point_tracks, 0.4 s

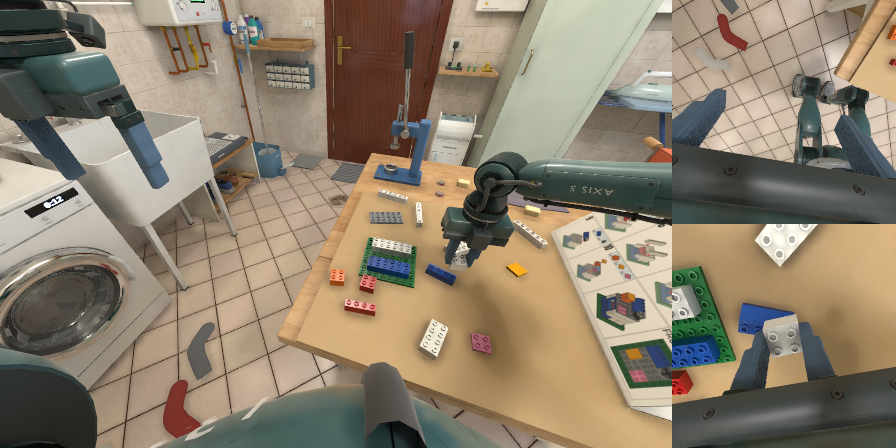R 267 76 537, 0 75 66, 98 14 -16, 30. L -274 -64 303, 0 75 66, 99 11 -12, 110. Base. Camera 489, 0 -75 -66
0: (478.8, 215.7, 0.458)
1: (445.6, 256.3, 0.541)
2: (470.1, 259.9, 0.533)
10: (32.4, 53.6, 0.224)
11: (159.4, 175.6, 0.295)
12: (66.5, 166.9, 0.311)
base: (0.000, 0.000, 0.000)

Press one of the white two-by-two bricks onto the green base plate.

0: (423.3, 202.5, 0.479)
1: (406.3, 244.5, 0.560)
2: (415.4, 246.1, 0.557)
10: (32.1, 53.8, 0.224)
11: (159.3, 175.7, 0.295)
12: (66.4, 167.0, 0.311)
